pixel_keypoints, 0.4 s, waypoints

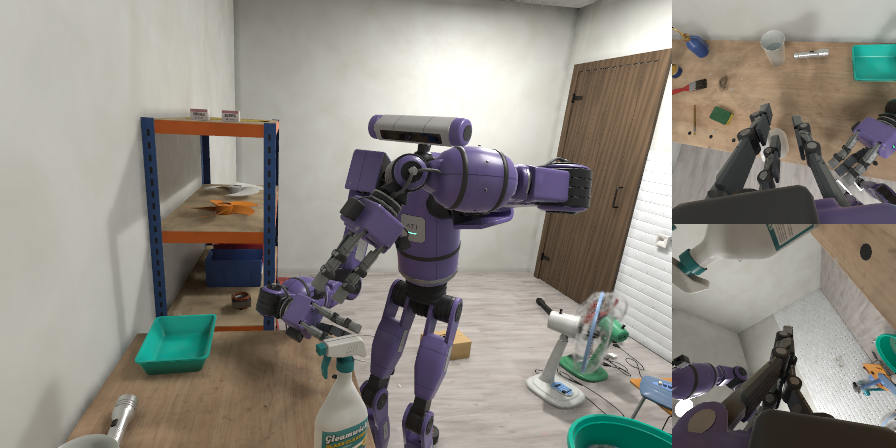R 31 268 933, 83 25 -49, 27 59 76, 0. L -14 106 727, -59 80 -6, -44 -25 86, 26. Camera 1529, 5 -96 -26

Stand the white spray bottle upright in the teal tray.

R472639499511665500513670500 L564537482513600514539634453
